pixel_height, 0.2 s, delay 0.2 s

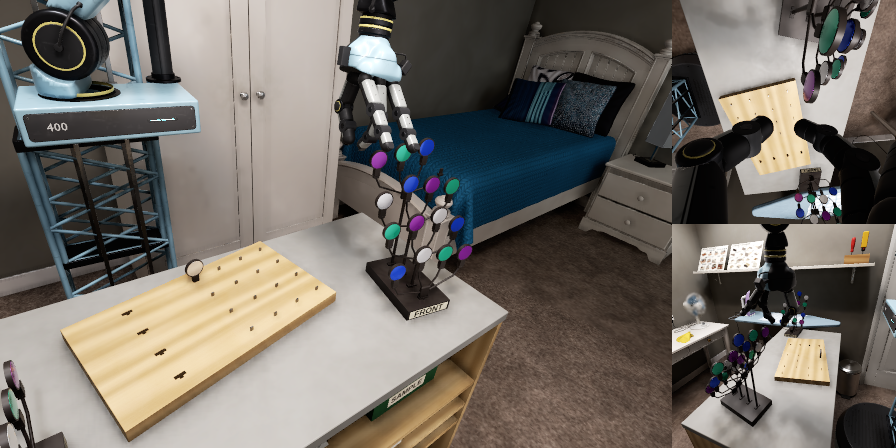R 61 230 730, -6 99 -16, 53 -10 -84, 22, tips 0 -24 176, 30 123 158, 0 21 178, -30 125 157. Base. Camera 573, 5 51 86, 100 -9 0

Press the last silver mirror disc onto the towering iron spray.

R309159294500491501501t500500500i500501499m500501500r500500500 B500500500
